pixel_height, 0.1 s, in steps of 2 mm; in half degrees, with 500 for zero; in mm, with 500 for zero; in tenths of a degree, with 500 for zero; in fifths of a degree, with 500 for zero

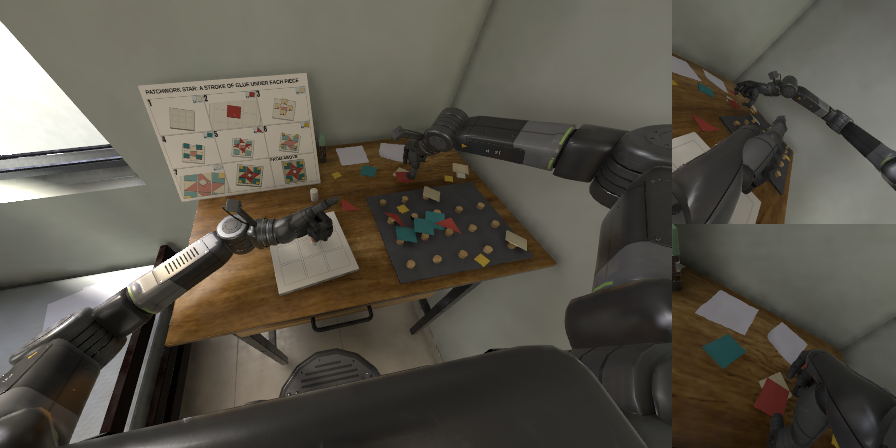R 224 461 577, -6 100 0, 4 0 100, 34, tips 16 13 110, 15 81 111, 6 44 74, -10 40 66, -22 39 59. L 4 382 262, 83 1 -56, -56 9 -83, 0, tips 54 -100 78, 23 -47 56, 6 -38 56, -12 -36 53, -29 -43 65. Base. Head -10 52. Camera 1473, 0 79 61, 100 0 0

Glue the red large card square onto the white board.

R403173498t500500500i500499500m500500500r500500500l500500500 L337236546t500500500i500498499m500496499r500498498l500499499 B500500500 E500499
